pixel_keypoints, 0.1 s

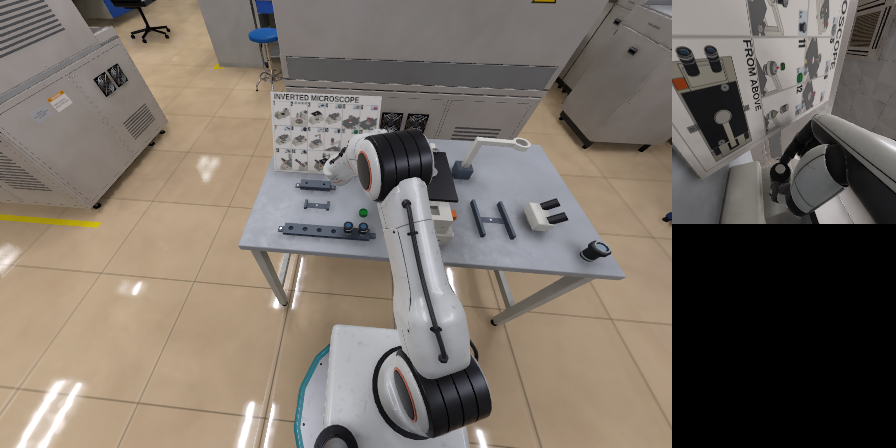R 224 -271 957, 84 13 53, 8 -99 12, 18, tips 21 40 176, 22 94 178, 9 64 89, -14 61 79, -31 60 72. Base. Camera 1434, 0 -60 -80

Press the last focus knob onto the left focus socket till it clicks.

R534382499557400500557391498t502534489i505468488m500500500r500500500l501500500 B500500500
